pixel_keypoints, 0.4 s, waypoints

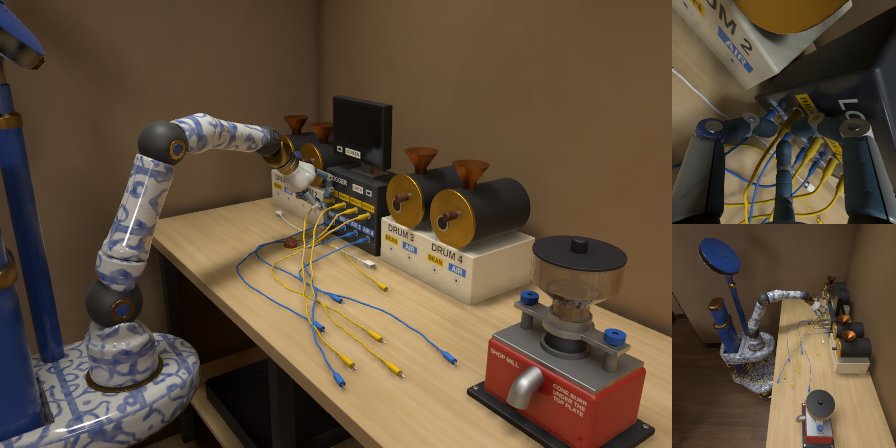R -33 -60 1618, 56 59 58, 76 -9 -65, 19, tips 0 -17 133, 15 8 133, -15 8 132. Base. Camera 599, -1 -94 -34

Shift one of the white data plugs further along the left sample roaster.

R438413461451457473467451478t500494500i505503500m495503500 B500500500
